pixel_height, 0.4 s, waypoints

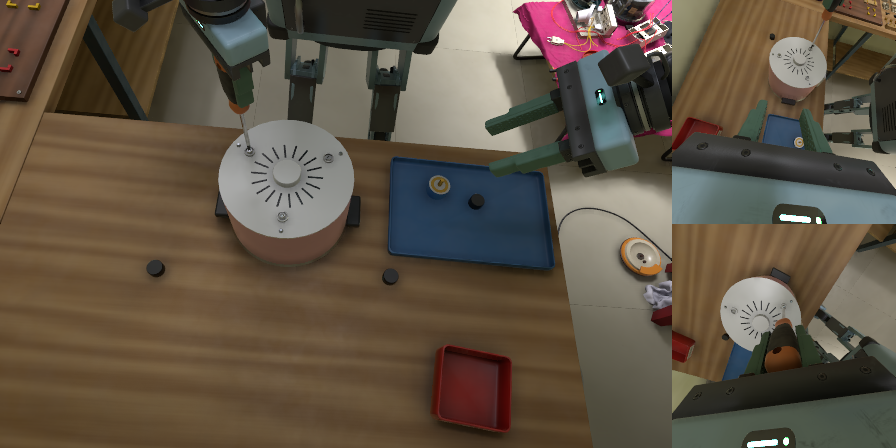R -96 442 378, 0 100 0, -58 0 82, 33. L 216 407 279, -71 71 4, 6 0 100, 46. Base. Camera 730, 6 92 40, 100 -7 0

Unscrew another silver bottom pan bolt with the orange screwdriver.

R236087282500447500468 L499145323500500500500 B500500500
